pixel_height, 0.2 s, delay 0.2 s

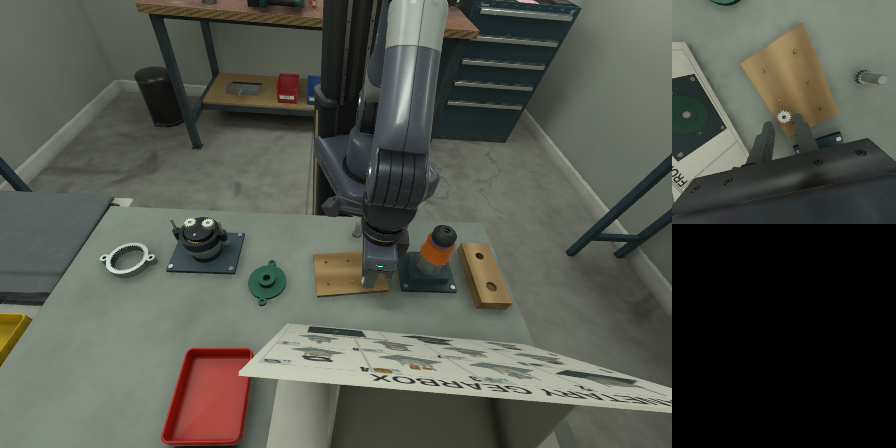R 95 473 301, 0 100 0, 8 0 100, 30. Base. Camera 522, 5 75 66, 100 -7 0

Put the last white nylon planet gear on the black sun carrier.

R367275037 B500500500
